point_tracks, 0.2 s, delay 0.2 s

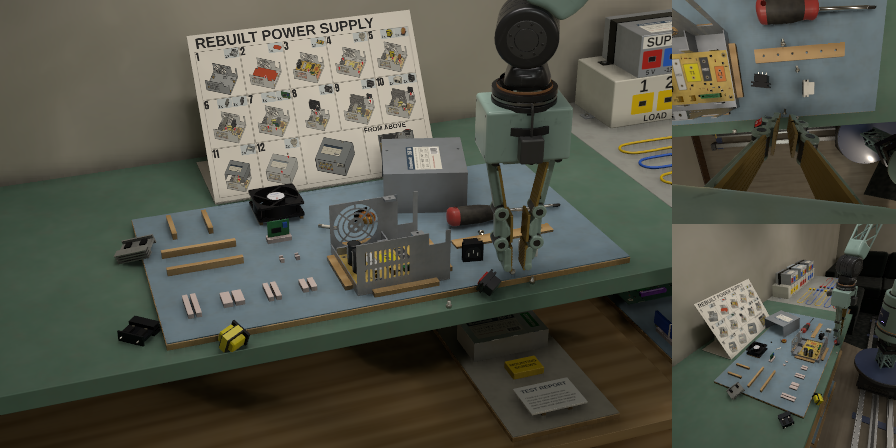R 266 42 1550, 3 89 46, 100 -7 5, 16. Base. Camera 816, -3 -89 -46
0: (518.8, 177.7, 1.495)
1: (502.9, 252.1, 1.549)
2: (526.9, 250.4, 1.551)
base: (0.000, 0.000, 0.000)

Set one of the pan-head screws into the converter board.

0: (518.1, 189.2, 1.503)
1: (502.3, 262.7, 1.558)
2: (526.3, 261.3, 1.559)
